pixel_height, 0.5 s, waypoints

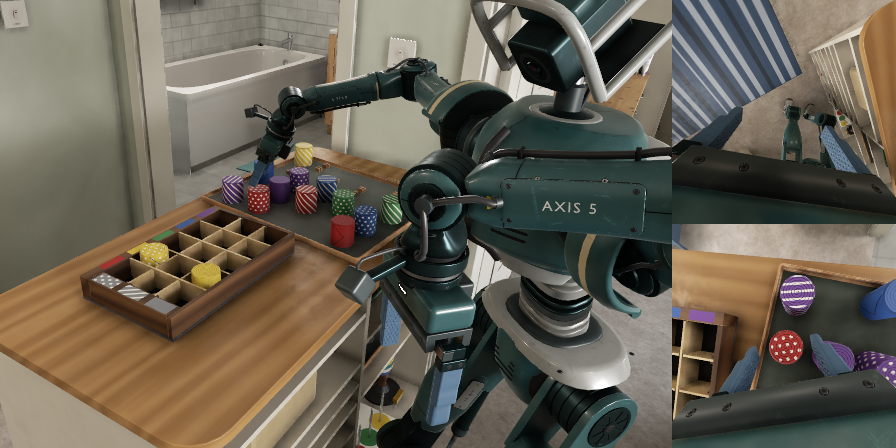R -161 556 1308, -38 92 6, 17 0 99, 72. L 104 406 456, 0 100 0, -31 0 95, 110. Base. Camera 659, 3 46 89, 100 -6 0

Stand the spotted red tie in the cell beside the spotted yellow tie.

R258186070500500500500 L411369252 B500500500
